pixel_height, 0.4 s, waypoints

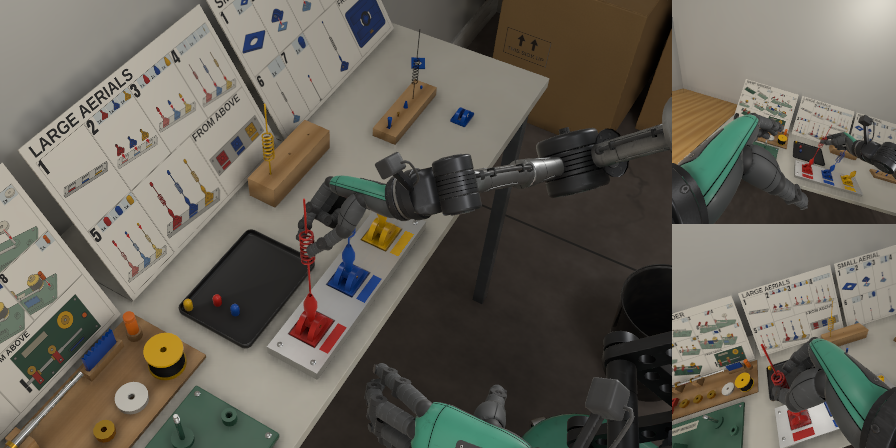R -39 853 710, -65 66 -38, -48 3 88, 6, tips 15 31 124, 16 60 126, 7 45 64, -10 42 58, -22 41 53. L 99 710 403, -4 57 82, 98 17 -6, 96, tips 15 12 123, 21 -106 124, 4 -106 125, -13 -107 122, -28 -104 102. Base. Camera 1081, 0 76 65, 100 0 0

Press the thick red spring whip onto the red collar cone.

R310239225500500500494t501508498i501492498m500500500r500500500l501500499 L438385371500500500500 B500500500
